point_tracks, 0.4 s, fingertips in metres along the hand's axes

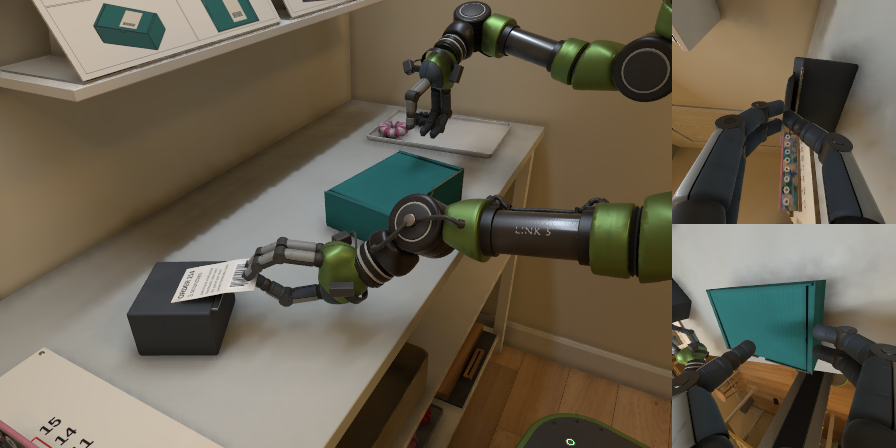R 163 -184 1029, -29 94 17, 59 4 80, 59, tips 0 -39 137, 12 38 139, -12 38 138. L -108 68 711, -100 1 6, 4 86 51, 0, tips 0 5 145, 12 -7 147, -12 -7 146. Base. Camera 1289, -4 -86 -51
0: (438.6, 67.8, 1.009)
1: (408.9, 124.9, 0.997)
2: (427.8, 132.4, 1.061)
3 thumb: (0.000, -0.039, 0.137)
4 index: (0.012, 0.038, 0.139)
5 middle: (-0.012, 0.038, 0.138)
10: (344.2, 272.4, 0.704)
11: (256.1, 279.1, 0.716)
12: (254.4, 267.1, 0.706)
13 thumb: (0.000, 0.005, 0.145)
14 index: (0.012, -0.007, 0.147)
15 middle: (-0.012, -0.007, 0.146)
base: (0.000, 0.000, 0.000)

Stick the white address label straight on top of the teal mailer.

0: (438.5, 67.8, 1.009)
1: (408.8, 124.9, 0.997)
2: (427.7, 132.4, 1.061)
3 thumb: (0.000, -0.038, 0.137)
4 index: (0.012, 0.037, 0.138)
10: (359.0, 238.0, 0.682)
11: (268.3, 245.1, 0.697)
12: (266.6, 232.2, 0.686)
13 thumb: (0.000, -0.009, 0.138)
14 index: (0.012, 0.006, 0.141)
15 middle: (-0.012, 0.003, 0.142)
